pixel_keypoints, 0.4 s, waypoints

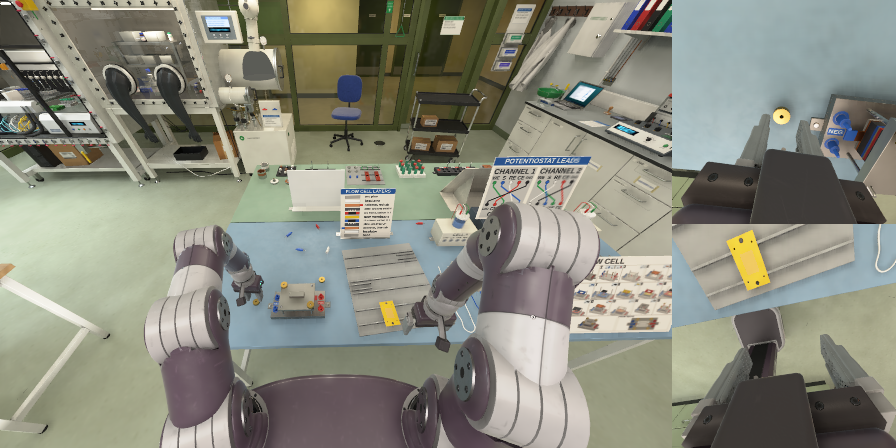R 258 309 663, 0 72 69, 100 -1 1, 94. L -320 287 881, -1 72 69, 100 4 -3, 37. Base. Camera 868, 0 -72 -69

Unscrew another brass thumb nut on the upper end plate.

R598627501567654500605654500 L417566465429601453421586484 B500500500
